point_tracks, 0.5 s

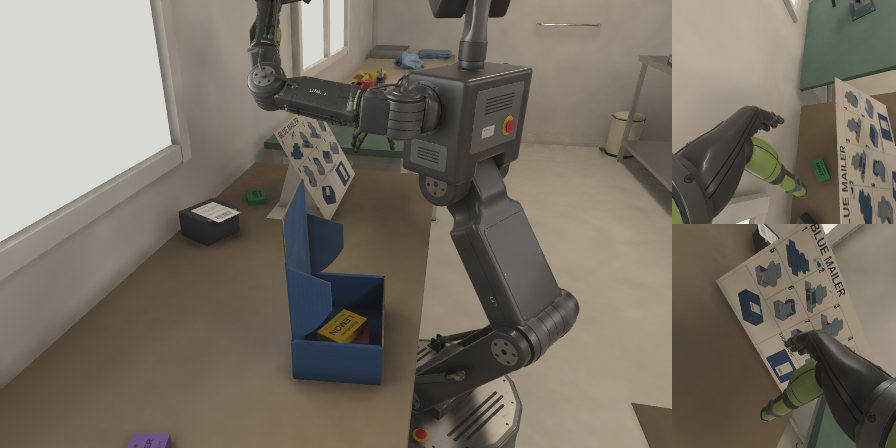R 121 -242 1557, -3 76 65, -99 7 -13, 96, tips 15 -13 123, 21 106 124, 4 106 125, -13 107 121, -28 103 103. L -183 -468 1417, 1 91 42, 33 39 -86, 96, tips 15 13 123, 21 -104 125, 4 -106 125, -12 -107 121, -29 -104 102. Base. Camera 1435, 0 -90 -44
0: (376.7, 112.5, 1.479)
1: (391.1, 145.9, 1.565)
2: (355.3, 147.7, 1.549)
3: (0.015, -0.013, 0.123)
4: (0.021, 0.106, 0.124)
5: (0.004, 0.106, 0.125)
6: (-0.013, 0.107, 0.121)
7: (-0.028, 0.103, 0.103)
10: (268.7, 15.6, 1.367)
11: (276.0, 63.0, 1.368)
12: (267.1, 58.5, 1.467)
13: (0.015, 0.013, 0.123)
14: (0.021, -0.104, 0.125)
15: (0.004, -0.106, 0.125)
16: (-0.012, -0.107, 0.121)
17: (-0.029, -0.104, 0.102)
base: (0.000, 0.000, 0.000)

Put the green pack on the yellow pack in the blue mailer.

0: (376.4, 112.6, 1.479)
1: (390.8, 145.9, 1.564)
2: (355.0, 147.7, 1.549)
6: (-0.013, 0.106, 0.121)
7: (-0.028, 0.102, 0.103)
10: (238.1, 52.2, 1.386)
11: (254.3, 97.8, 1.399)
12: (249.7, 88.5, 1.497)
14: (0.021, -0.106, 0.125)
15: (0.004, -0.107, 0.125)
16: (-0.012, -0.106, 0.122)
17: (-0.029, -0.105, 0.102)
